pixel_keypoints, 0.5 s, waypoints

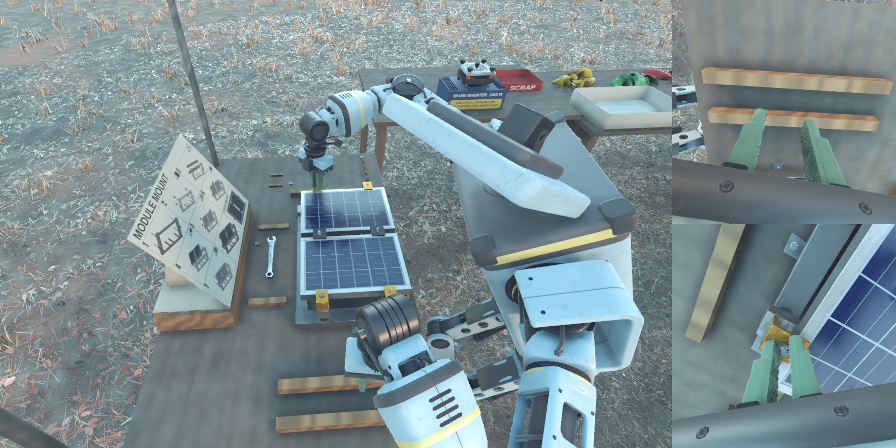R -63 -131 1185, 0 73 68, 72 47 -51, 12. L 71 291 645, -1 72 69, -100 -7 6, 34. Base. Camera 1643, 0 -73 -69

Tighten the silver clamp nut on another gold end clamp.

R479393499473439495487441504 L544691500523736500553740500 B500500500
